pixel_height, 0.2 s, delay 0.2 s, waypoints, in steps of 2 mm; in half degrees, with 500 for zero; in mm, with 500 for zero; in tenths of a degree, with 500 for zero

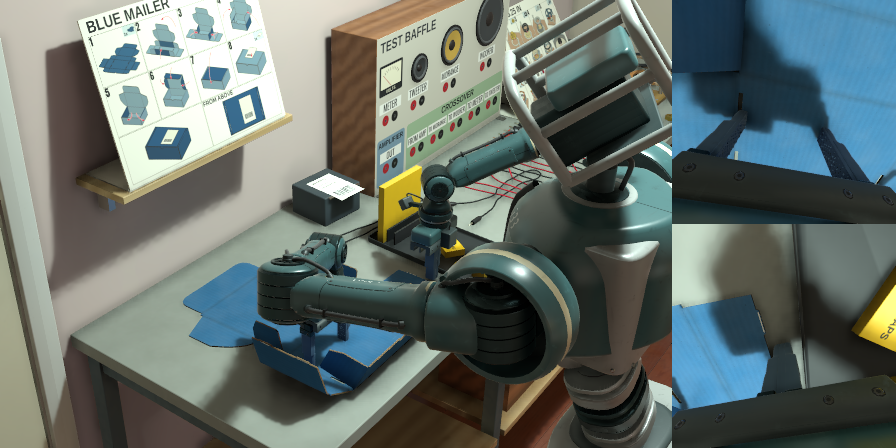R 194 1046 1620, -1 100 -3, 59 3 81, 0. L -24 1044 1365, 0 100 0, 61 0 79, 90. Base. Camera 1858, 0 50 87, 100 1 0

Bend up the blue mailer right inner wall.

R427272409499500500501 L326353398499500500501 B500500500
